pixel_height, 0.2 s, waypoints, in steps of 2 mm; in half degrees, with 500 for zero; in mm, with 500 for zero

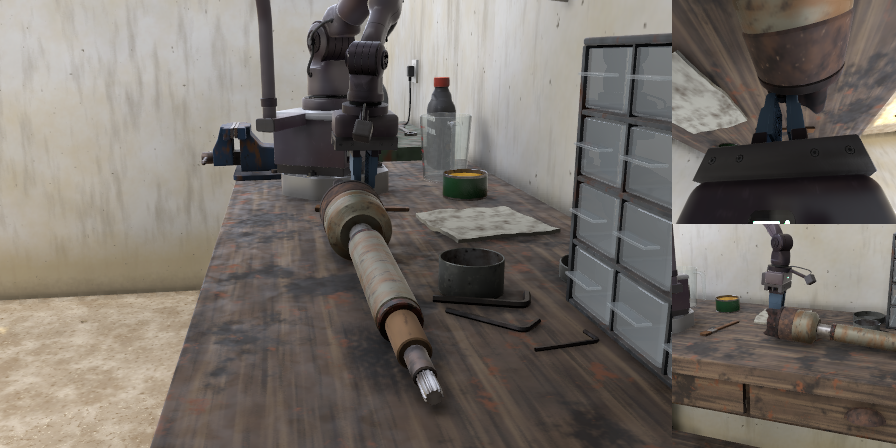R 38 190 1018, -4 100 8, -99 -3 -12, 10. Camera 1169, -1 25 97, 100 2 0

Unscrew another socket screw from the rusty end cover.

R363179489498498521490
